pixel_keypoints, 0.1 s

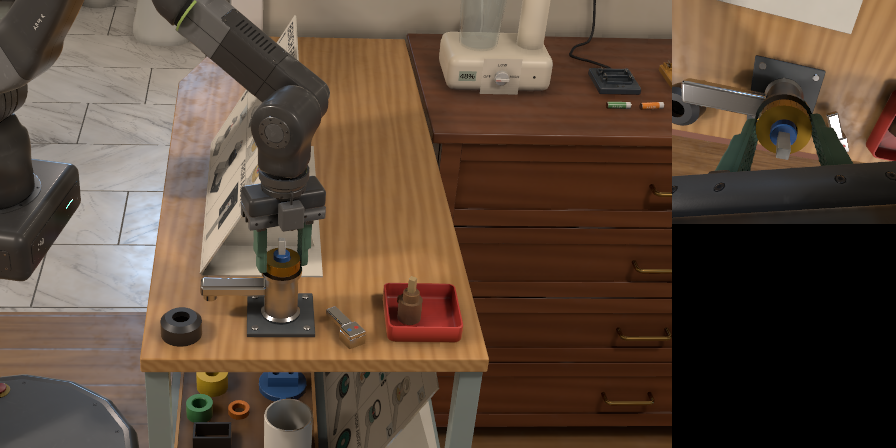R -78 51 1618, -5 84 54, 94 -15 32, 51. Base. Camera 1031, 5 -84 -54

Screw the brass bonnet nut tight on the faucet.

R447445500424548509466555491 B500500500
